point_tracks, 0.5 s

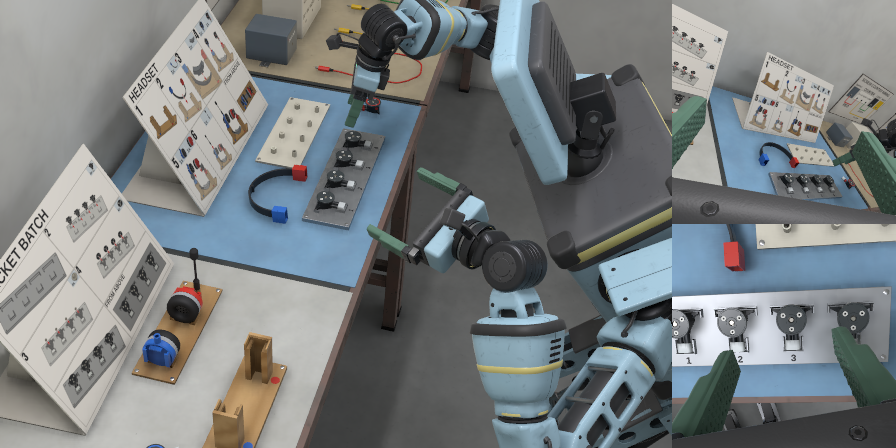R 34 -238 2095, -29 71 64, 9 -65 75, 70. L 97 -30 1496, -72 -42 55, 64 -71 29, 110. Base. Camera 1350, 3 -75 -66
0: (369.2, 62.7, 2.018)
1: (349.7, 121.5, 2.061)
2: (352.9, 97.3, 2.129)
10: (463.4, 237.3, 1.430)
11: (426.5, 172.8, 1.515)
12: (372.6, 234.2, 1.477)
base: (0.000, 0.000, 0.000)

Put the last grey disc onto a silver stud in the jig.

done
